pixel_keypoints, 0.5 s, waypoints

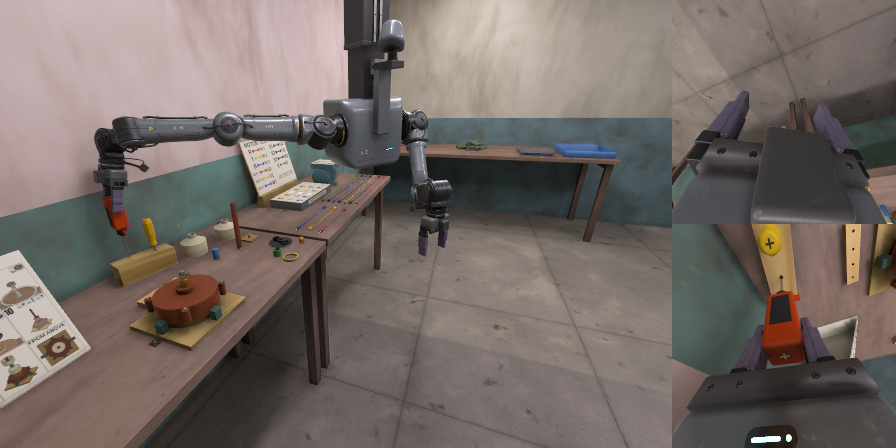R -717 -55 1002, -11 97 20, 81 20 -55, 46. L 343 84 1106, 3 93 38, -81 24 -53, 94. Base. Camera 1374, -3 -92 -38

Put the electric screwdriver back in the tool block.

R278423504275477501282481506 L598487500 B500500500
